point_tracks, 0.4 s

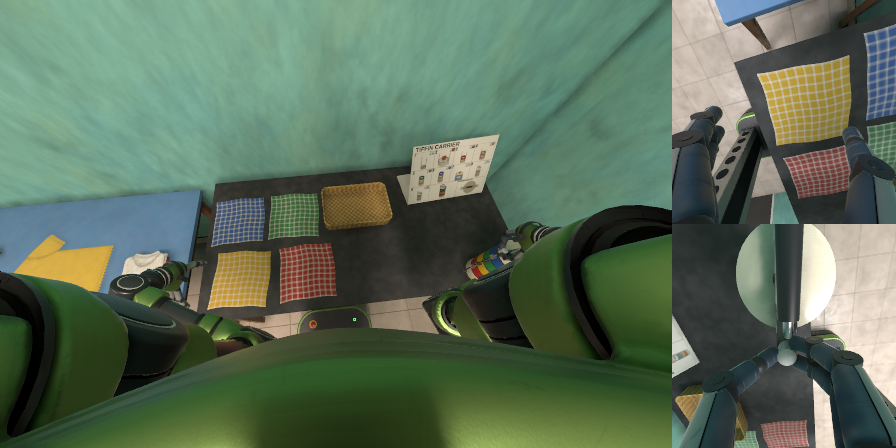R 583 90 774, 0 43 90, 8 90 -43, 9, tips 0 -13 144, 12 13 146, -12 13 146. L -497 208 785, 0 43 90, 24 -87 42, 126, tips 0 75 145, 12 -74 147, -12 -74 147. Base. Camera 1027, 0 -43 -90
0: (531.0, 235.7, 0.666)
1: (502.0, 245.0, 0.780)
2: (505.4, 253.0, 0.768)
3: (0.000, -0.013, 0.144)
4: (0.012, 0.013, 0.146)
5: (-0.012, 0.013, 0.146)
10: (170.7, 274.6, 0.677)
11: (203.6, 262.6, 0.816)
12: (182.3, 303.7, 0.755)
13: (0.000, 0.075, 0.145)
14: (0.012, -0.074, 0.147)
15: (-0.012, -0.074, 0.147)
base: (0.000, 0.000, 0.000)

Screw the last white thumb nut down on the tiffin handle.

0: (531.2, 235.5, 0.666)
1: (503.5, 246.2, 0.778)
2: (504.2, 251.6, 0.769)
3: (0.000, -0.003, 0.140)
4: (0.012, 0.004, 0.143)
5: (-0.012, 0.005, 0.142)
